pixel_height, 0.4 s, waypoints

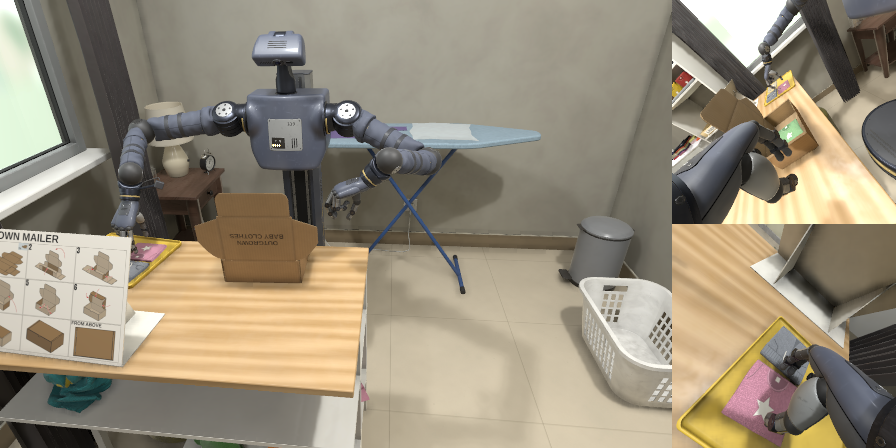R -669 683 1207, 3 99 17, -16 17 -97, 67, tips 15 6 124, 24 88 126, 6 88 125, -10 41 66, -21 39 59. L -1 572 1140, -17 98 1, 98 17 -7, 26, tips 15 -26 124, 23 -67 125, 6 -67 125, -10 -40 66, -21 -39 60. Base. Camera 745, -2 47 88, 100 3 0

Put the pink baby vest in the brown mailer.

R141249028504502499501t500500500i500500500m500500500r500500500l500500499 L341214172500500500501t500499500i500500500m500500500r500500500l500500500 B500500500
